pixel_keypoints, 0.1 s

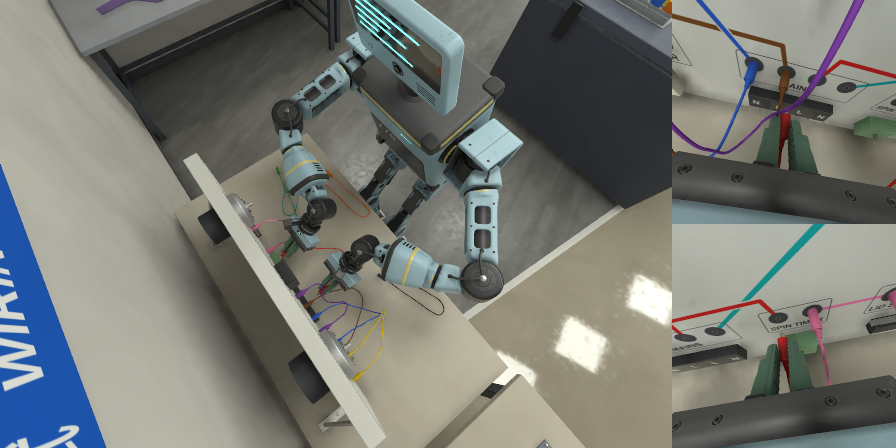R -165 94 1023, -59 66 46, -60 -74 30, 12. L -38 207 981, -59 66 46, -60 -74 30, 11. Base. Camera 1133, -1 -37 -93

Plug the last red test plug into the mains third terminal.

R465510497448549499444542495 L510562500485591498489599502
